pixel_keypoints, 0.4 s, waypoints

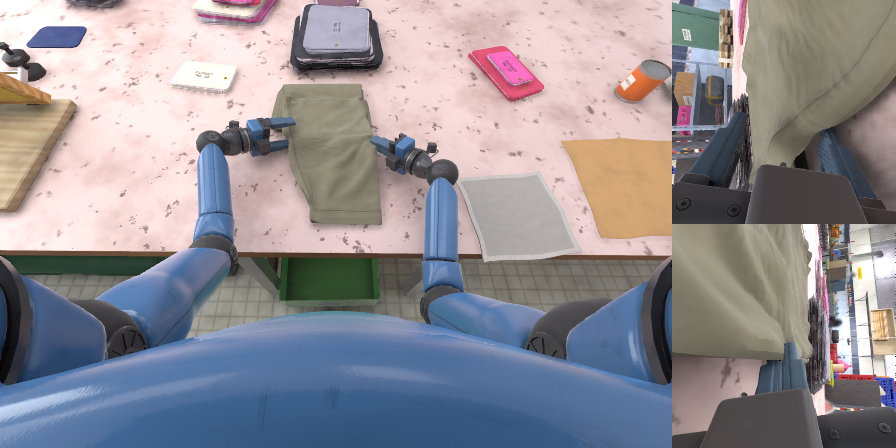R 116 -238 802, -65 -53 55, -18 -59 -79, 3. L -145 -275 834, 80 -32 51, -27 57 77, 70. Base. Head 0 64. Camera 680, 0 -43 -90

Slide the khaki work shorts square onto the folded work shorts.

R571401501539379496538374504 L417371501 B499500500
